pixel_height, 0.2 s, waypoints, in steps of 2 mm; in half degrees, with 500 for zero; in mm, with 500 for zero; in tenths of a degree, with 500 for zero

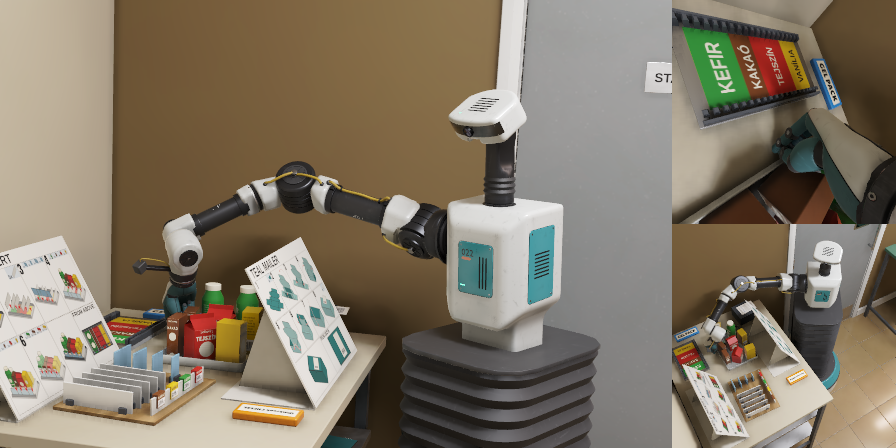R -348 588 2112, 16 97 -17, -38 22 90, 0, tips 14 48 121, 25 46 124, 3 50 126, -10 44 54, -23 43 49. Base. Camera 1470, 1 14 99, 100 -5 0

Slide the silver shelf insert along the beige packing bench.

R177334441500500499500t501495500i500500500m502499499r500500499l500500500 B500500500
